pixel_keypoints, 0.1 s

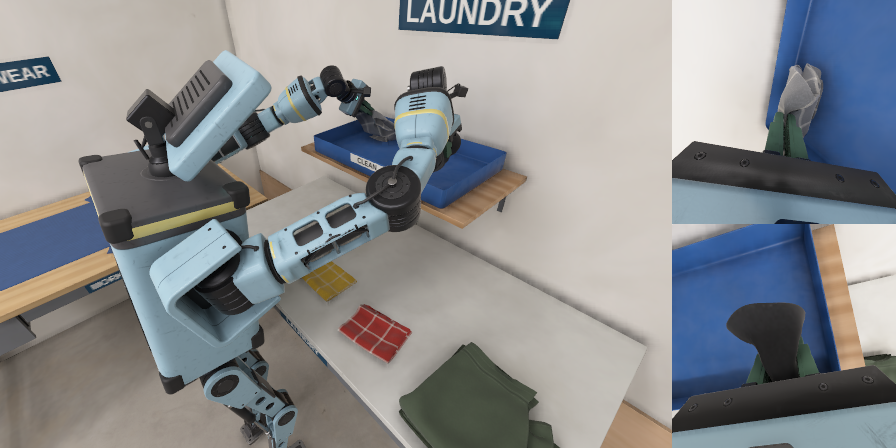R 286 -200 888, 38 52 76, 65 43 -62, 27. L 122 -409 1185, 63 19 75, -44 88 16, 4. Base. Camera 860, -6 -80 -59

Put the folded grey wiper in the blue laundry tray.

R601348521600394516612401522 L513306500530337500535323499 B500500500
